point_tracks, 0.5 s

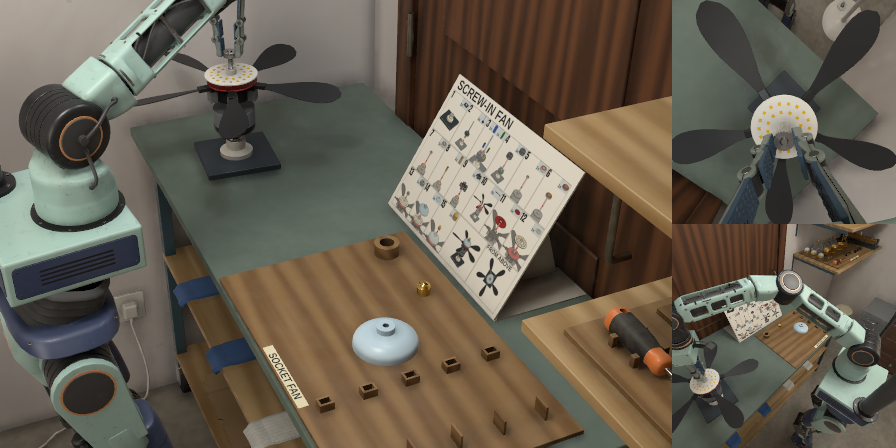R -220 -369 2136, 1 84 55, -98 -10 17, 26. Base. Camera 1122, -1 -84 -54
0: (224.6, -10.9, 2.070)
1: (239.2, 45.6, 2.132)
2: (217.8, 44.0, 2.140)
base: (0.000, 0.000, 0.000)

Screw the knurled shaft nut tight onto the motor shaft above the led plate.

0: (225.2, -1.7, 2.081)
1: (233.6, 53.8, 2.145)
2: (224.4, 53.1, 2.148)
